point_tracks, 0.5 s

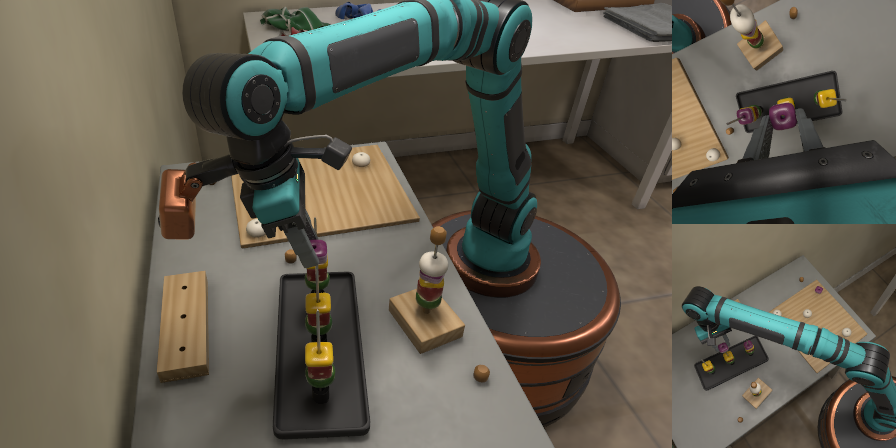R -36 30 680, 31 73 61, 5 63 -78, 33. Camera 660, 0 -78 -63
0: (272.1, 173.1, 0.607)
1: (307.2, 232.6, 0.701)
2: (307.7, 259.7, 0.659)

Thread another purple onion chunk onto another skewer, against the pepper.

0: (277.4, 207.2, 0.638)
1: (310.5, 261.2, 0.729)
2: (311.1, 285.8, 0.692)
